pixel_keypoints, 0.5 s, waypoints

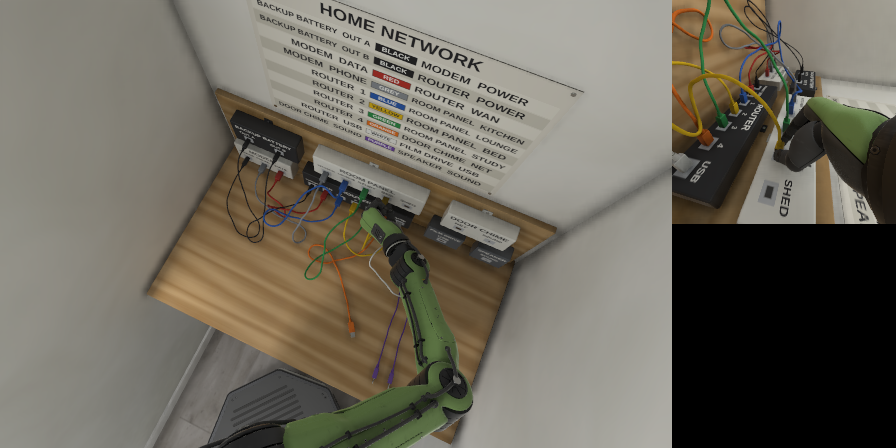R 119 -47 1134, 31 -61 73, -92 -39 7, 2, tips 17 35 123, 16 59 126, 6 45 62, -10 43 56. Base. Camera 2063, -1 -31 -95

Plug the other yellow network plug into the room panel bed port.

R536513501554472500543465501t500495500i500506500m500500500r500500500 B500500500
